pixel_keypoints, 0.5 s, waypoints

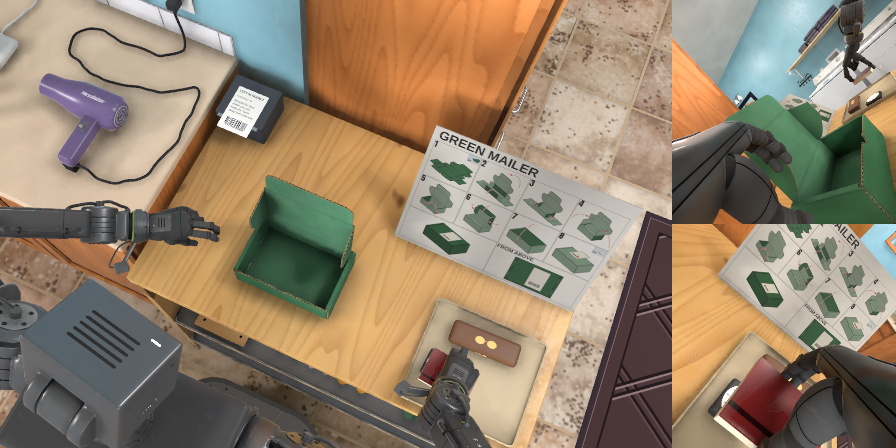R 214 291 1327, -1 36 93, 51 -80 31, 64, tips 12 1 106, 20 77 106, 5 78 105, -9 36 47, -18 35 43. L -265 30 1369, 55 24 80, -83 27 49, 46, tips 12 -10 105, 20 -68 105, 6 -69 106, -8 -34 55, -18 -33 50. Base. Camera 2230, 2 -35 -94

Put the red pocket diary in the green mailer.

R516626520508672520520625517t502541495i498477498m500481497r500500500l500500500 L323500500t500500500i500500501m500499500r500500500l500500500
